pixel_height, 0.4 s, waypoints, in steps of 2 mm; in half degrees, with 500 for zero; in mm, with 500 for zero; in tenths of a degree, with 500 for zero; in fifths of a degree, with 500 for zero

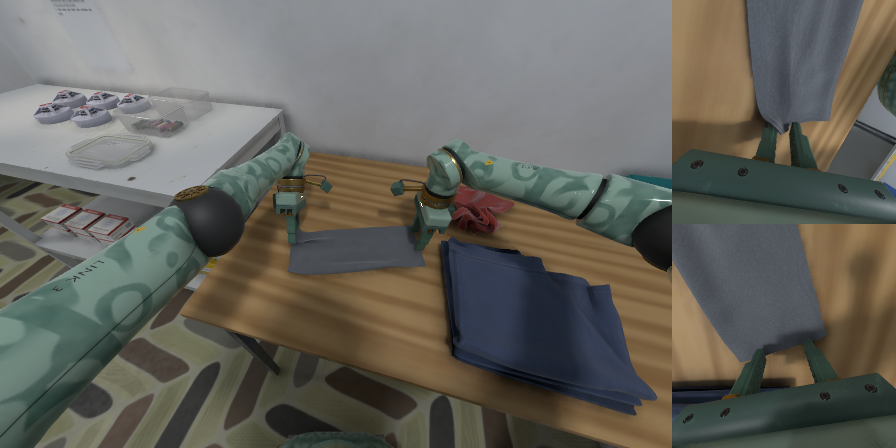R 211 445 370, -4 100 -2, 7 3 100, 52. L -111 451 373, -2 85 -52, -8 -52 -85, 17. Base. Head 0 47. Camera 1252, 0 73 68, 100 0 0

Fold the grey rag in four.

R417234407503500499500 L292233404514499499501 B500500500 E500499
